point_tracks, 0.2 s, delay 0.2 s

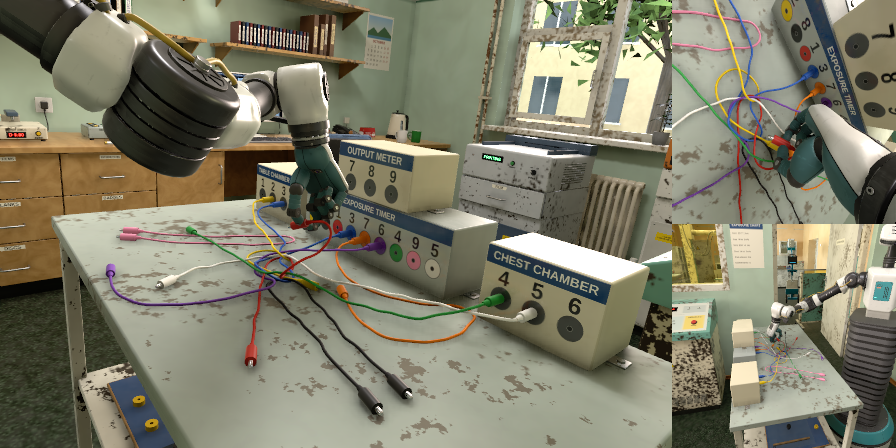R -54 10 754, -22 94 -25, 48 32 81, 1, tips 19 36 105, 18 57 107, 6 45 62, -10 43 55, -22 42 51. Base. Camera 1109, 8 -96 -27
0: (318.6, 161.9, 0.784)
1: (298.5, 226.9, 0.746)
2: (305.3, 230.9, 0.762)
3: (0.019, 0.036, 0.105)
4: (0.018, 0.057, 0.107)
5: (0.006, 0.045, 0.062)
6: (-0.010, 0.043, 0.055)
7: (-0.022, 0.042, 0.051)
base: (0.000, 0.000, 0.000)

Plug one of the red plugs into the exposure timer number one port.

0: (325.6, 159.7, 0.774)
1: (299.9, 226.6, 0.759)
2: (310.7, 230.0, 0.767)
3: (0.022, 0.058, 0.090)
4: (0.024, 0.036, 0.092)
5: (0.006, 0.044, 0.063)
6: (-0.010, 0.043, 0.056)
7: (-0.021, 0.042, 0.051)
